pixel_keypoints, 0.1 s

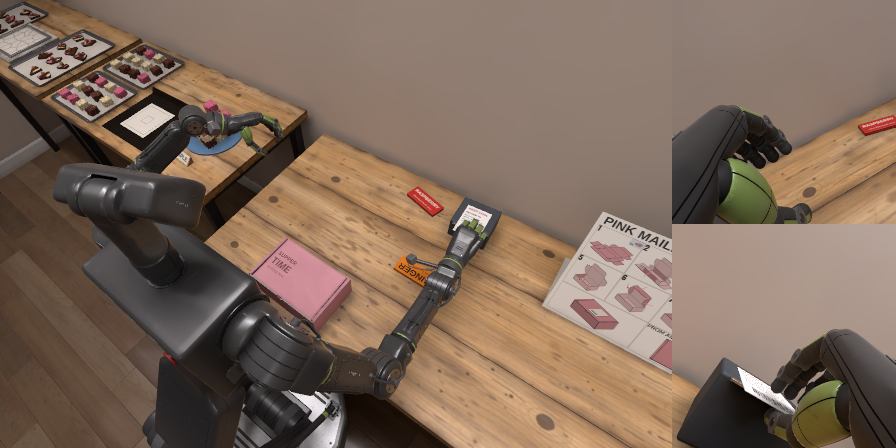R 387 21 1150, 51 -23 83, 27 -87 -41, 15, tips 15 32 124, 21 61 126, 4 63 125, -13 60 122, -28 62 110. L -189 -236 1141, 58 56 59, -66 75 -6, 50, tips 15 -14 124, 21 -79 125, 4 -80 125, -13 -80 121, -28 -82 109. Base. Camera 1842, -8 -60 -80

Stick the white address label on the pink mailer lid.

R619526500627516498631504501t500503500i500495500m500495500r500494500l500494500 L405334500428389500442367500t500500500i500500500m501500500r500501500l500500500 B500500500
